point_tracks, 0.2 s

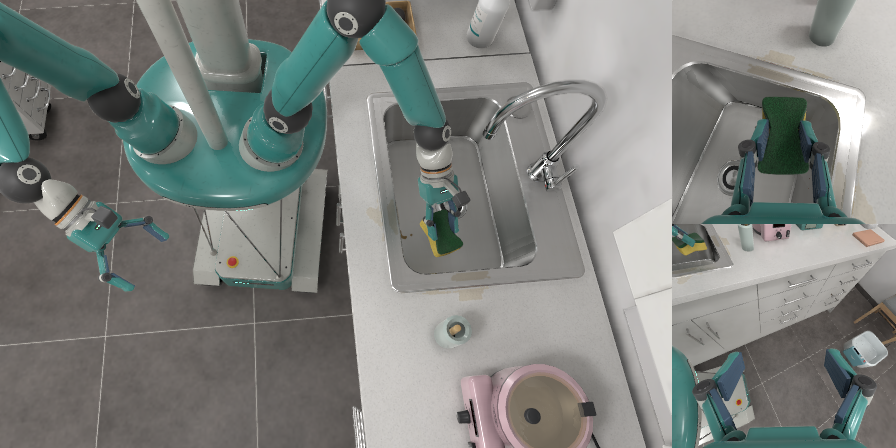R -336 71 819, 64 60 48, -37 79 -49, 96. L 240 11 1018, 21 83 51, -94 32 -13, 39. Camera 1920, 1 -35 -94
0: (88.5, 222.5, 0.761)
1: (166.3, 236.6, 0.847)
2: (129.4, 290.1, 0.790)
10: (436.8, 181.0, 0.956)
11: (430.1, 232.3, 1.014)
12: (454.1, 223.7, 1.022)

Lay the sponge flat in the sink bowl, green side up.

0: (88.4, 222.5, 0.761)
1: (166.3, 236.6, 0.847)
2: (129.4, 290.1, 0.790)
10: (436.6, 181.3, 0.957)
11: (430.1, 232.4, 1.015)
12: (453.6, 224.0, 1.022)
